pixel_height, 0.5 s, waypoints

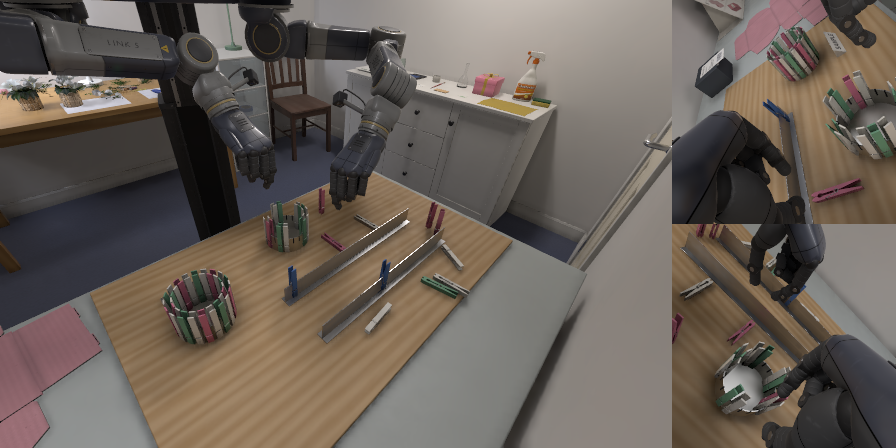R -146 325 558, -1 100 0, 82 0 -57, 14, tips 15 27 125, 15 68 125, 6 44 74, -10 40 66, -21 39 59. L 31 347 527, -4 100 -5, 57 6 82, 11, tips 15 -28 124, 15 -66 125, 6 -43 73, -10 -40 66, -21 -40 59. Base. Camera 473, 3 61 79, 100 -4 0

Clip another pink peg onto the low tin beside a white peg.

R319171130500518499499t500500500i500500499m500500500r500500500l500500500 L419194129504478497501t500500500i500501500m500499501r500500500l500500500 B500500500
